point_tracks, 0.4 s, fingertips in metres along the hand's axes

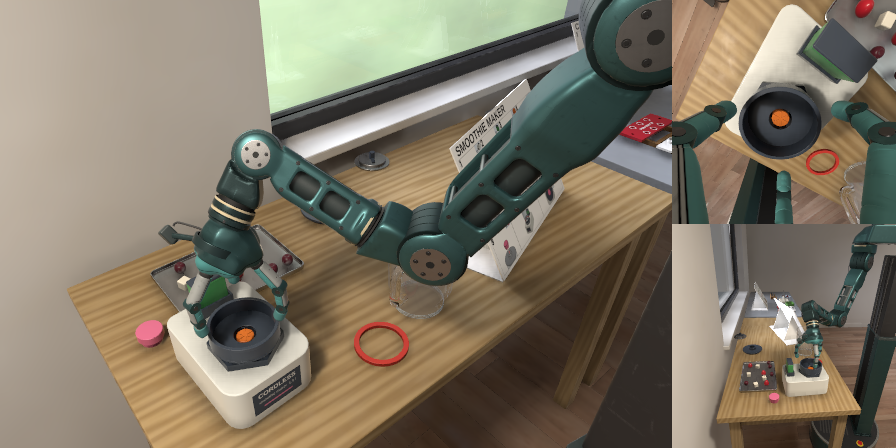R -149 123 805, 2 80 60, 70 -44 56, 114, tips 0 -66 153, 57 33 153, -56 32 152. Base. Camera 742, -2 -81 -59
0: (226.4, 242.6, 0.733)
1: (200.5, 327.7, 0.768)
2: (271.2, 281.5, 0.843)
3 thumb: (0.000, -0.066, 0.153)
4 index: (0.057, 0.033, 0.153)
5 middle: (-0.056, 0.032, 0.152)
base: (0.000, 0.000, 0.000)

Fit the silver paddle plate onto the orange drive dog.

0: (216.4, 219.2, 0.731)
1: (194.2, 307.9, 0.763)
2: (261.2, 260.0, 0.843)
4 index: (0.056, 0.033, 0.153)
5 middle: (-0.057, 0.032, 0.153)
